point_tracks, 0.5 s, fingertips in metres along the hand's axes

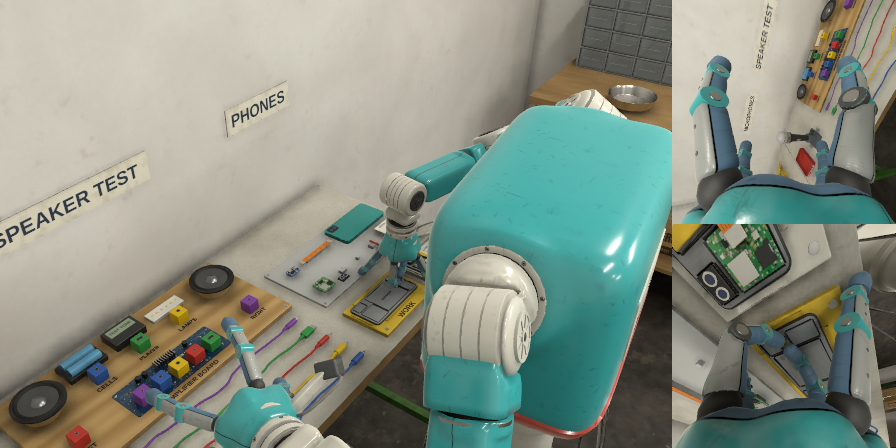R 130 119 1406, 1 82 57, -38 53 -76, 5, tips 0 -9 111, 82 0 119, 0 9 111, -82 0 119. L -123 179 721, -55 -19 82, 82 5 56, 126, tips 0 73 123, 73 0 123, 0 -73 123, -73 0 123. Base. Camera 902, -2 -83 -56
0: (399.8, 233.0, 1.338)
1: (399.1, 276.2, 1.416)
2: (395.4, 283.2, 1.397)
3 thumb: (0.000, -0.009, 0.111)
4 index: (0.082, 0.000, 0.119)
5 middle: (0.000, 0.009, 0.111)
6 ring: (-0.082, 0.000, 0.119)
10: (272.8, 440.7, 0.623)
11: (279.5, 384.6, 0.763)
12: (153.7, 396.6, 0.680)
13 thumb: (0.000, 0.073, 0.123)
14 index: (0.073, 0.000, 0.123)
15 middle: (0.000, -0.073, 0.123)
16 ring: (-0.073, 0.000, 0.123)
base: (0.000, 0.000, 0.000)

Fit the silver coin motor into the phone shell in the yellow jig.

0: (399.5, 232.4, 1.337)
1: (399.3, 275.0, 1.417)
2: (394.8, 283.4, 1.394)
3 thumb: (0.000, -0.012, 0.112)
4 index: (0.083, 0.000, 0.119)
5 middle: (0.000, 0.013, 0.112)
6 ring: (-0.083, 0.000, 0.119)
10: (272.2, 440.3, 0.624)
11: (279.0, 384.4, 0.763)
12: (153.2, 396.2, 0.681)
